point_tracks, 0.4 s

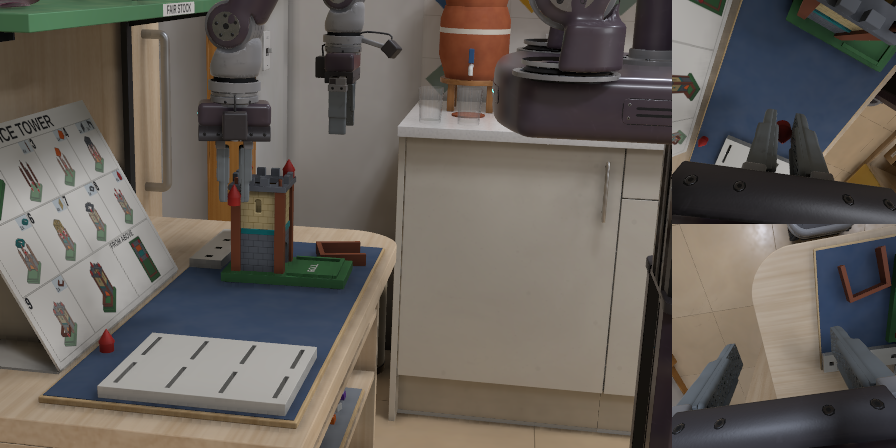R 10 -177 1745, -2 97 25, -15 24 -96, 94. L -139 -44 1361, -3 97 25, 99 0 12, 17. Base. Camera 467, 2 -97 -25
0: (342.2, 52.3, 1.715)
1: (345.5, 117.2, 1.800)
2: (335.8, 126.7, 1.690)
10: (233.4, 102.7, 1.331)
11: (246.8, 190.8, 1.363)
12: (219.2, 190.7, 1.358)
base: (0.000, 0.000, 0.000)

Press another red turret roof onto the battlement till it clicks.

0: (342.1, 52.4, 1.715)
1: (345.4, 117.3, 1.800)
2: (335.8, 126.7, 1.690)
10: (234.4, 77.7, 1.421)
11: (241.3, 160.7, 1.452)
12: (227.5, 161.0, 1.448)
